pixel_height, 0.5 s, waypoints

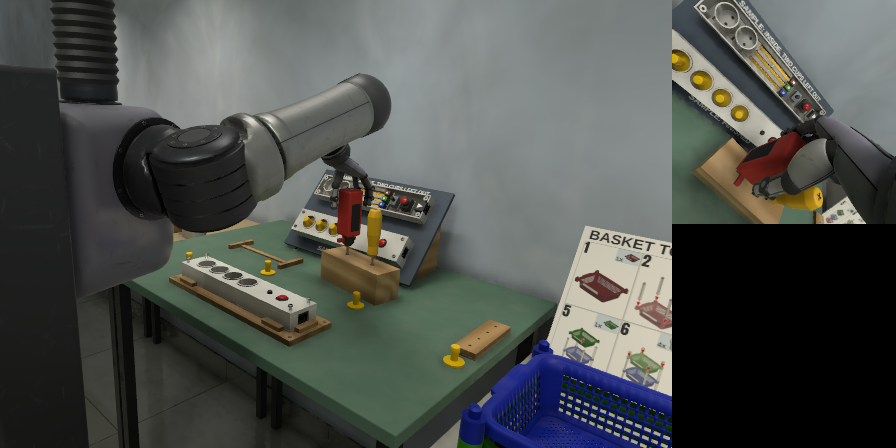R 40 240 1097, 1 100 0, 77 -1 63, 70, tips 12 -1 105, 17 80 107, 3 85 105, -11 83 102. Base. Camera 433, 1 26 97, 100 -5 0

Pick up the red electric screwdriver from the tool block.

R347204189500500500488t500509500i500505498m500490500r500488500 B500500500
